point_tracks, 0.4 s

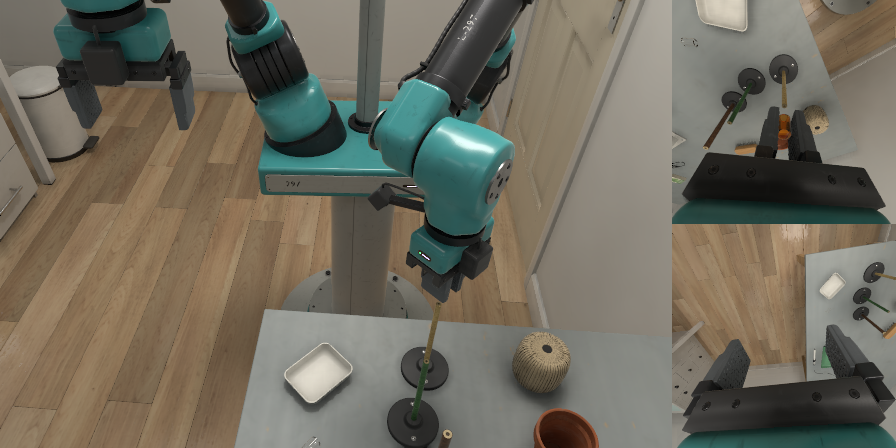R -216 -123 582, 0 72 70, 100 2 -2, 94. L 136 75 690, 0 71 70, 74 -47 48, 15. Camera 745, 0 -72 -70
0: (103.3, -1.8, 0.498)
1: (84.3, 108.9, 0.583)
2: (188.5, 110.7, 0.581)
10: (455.2, 213.6, 0.606)
11: (449.6, 274.1, 0.698)
12: (431.9, 288.4, 0.682)

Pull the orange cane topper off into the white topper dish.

0: (103.2, -1.8, 0.498)
1: (84.2, 109.0, 0.583)
2: (188.4, 110.7, 0.581)
10: (400.8, 227.0, 0.614)
11: (398.2, 288.4, 0.702)
12: (387.6, 296.5, 0.693)
